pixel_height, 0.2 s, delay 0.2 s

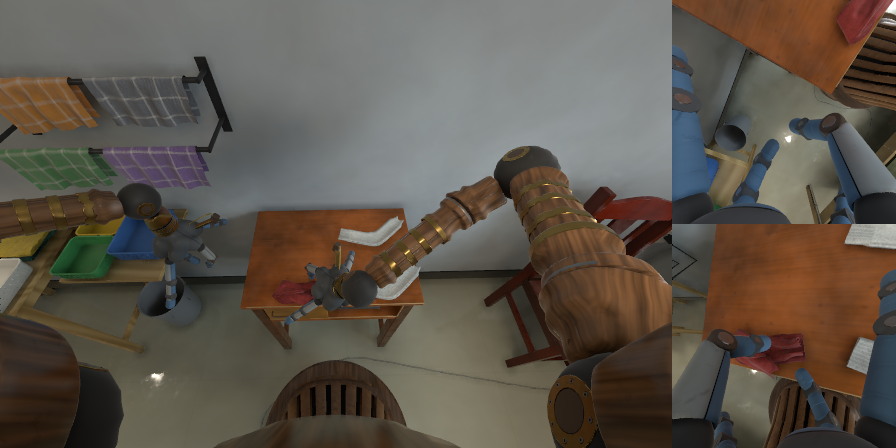R -53 805 333, -37 85 38, 65 53 -54, 57, tips 0 -39 179, 146 0 158, 0 38 179, -144 0 160. L -418 728 378, 8 100 -2, 96 -8 -27, 28, tips 0 24 179, 146 0 157, 0 -24 179, -144 0 160. Base. Head 0 55. Camera 861, 0 81 58, 100 0 0

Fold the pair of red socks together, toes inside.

R321282062482513497504t500499500i500500500m500502500r498500498 L201261133500500500501t500500500i500500500m500500500r497500497 B500500500
